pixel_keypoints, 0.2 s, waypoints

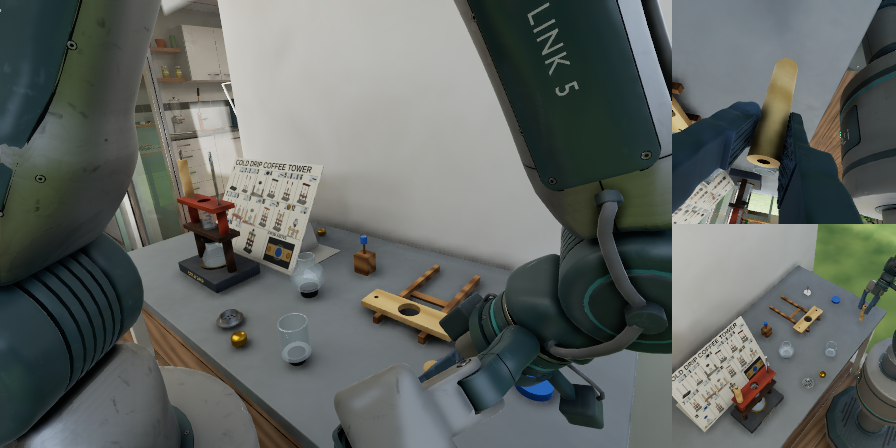R 100 184 374, -31 65 70, -77 26 -58, 21. Base. Camera 423, -7 -94 -34

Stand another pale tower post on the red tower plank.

R658682496599733492579759502 B500501500
